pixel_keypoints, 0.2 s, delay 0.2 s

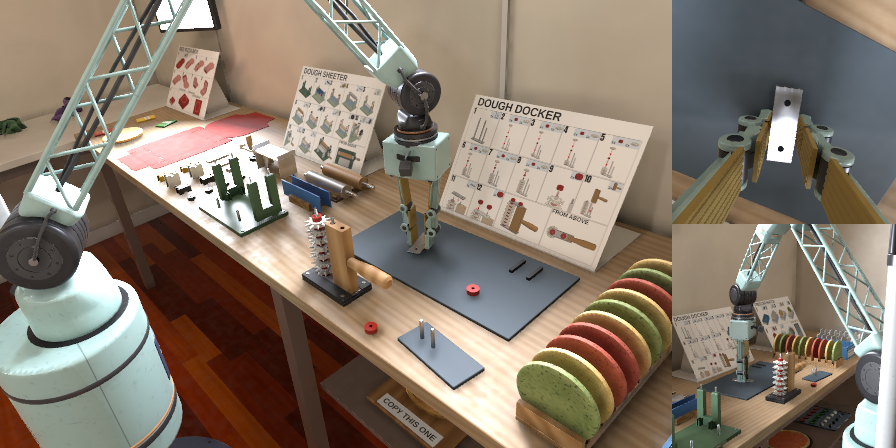R 195 26 1182, 13 86 50, -83 -18 53, 29. Camera 672, -13 -86 -50

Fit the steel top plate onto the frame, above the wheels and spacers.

R565419464577493470560491460
